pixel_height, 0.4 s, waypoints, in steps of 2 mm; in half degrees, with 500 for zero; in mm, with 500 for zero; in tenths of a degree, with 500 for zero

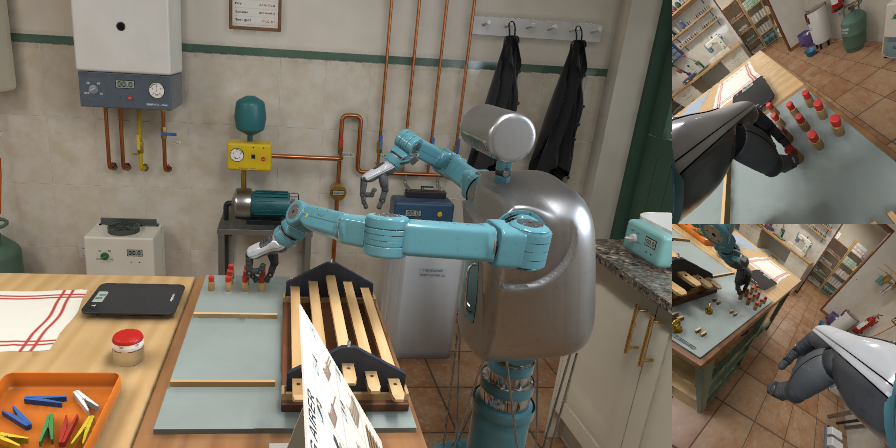R 141 468 1654, 1 99 -17, -100 0 -8, 14, tips 15 27 125, 15 67 126, 7 43 74. L -163 605 1361, -1 98 17, 100 -1 8, 5, tips 16 -32 124, 15 -62 125, 6 -43 74. Base. Camera 1516, 2 31 95, 100 -6 0

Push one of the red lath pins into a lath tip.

R372204524498500499499t500500500i500500500m500500500 L260277456499499501495t501482493i503518494m500500496 B500500500
